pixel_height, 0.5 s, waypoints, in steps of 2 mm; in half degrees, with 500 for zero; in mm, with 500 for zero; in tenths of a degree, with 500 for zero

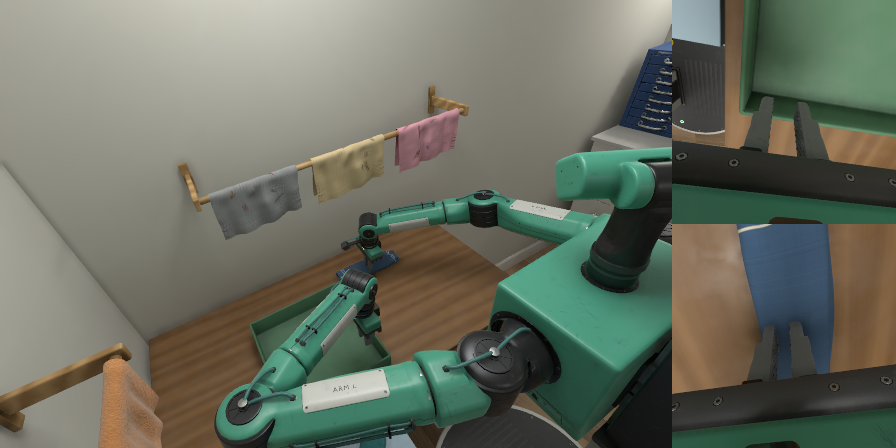R 9 912 938, -6 99 10, -46 -12 88, 13. L -24 817 558, 0 100 0, -46 0 89, 22. Base. Camera 1730, -8 60 80, 99 13 0

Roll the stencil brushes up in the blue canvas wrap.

R366262409501500500501 L364335457 B500500500
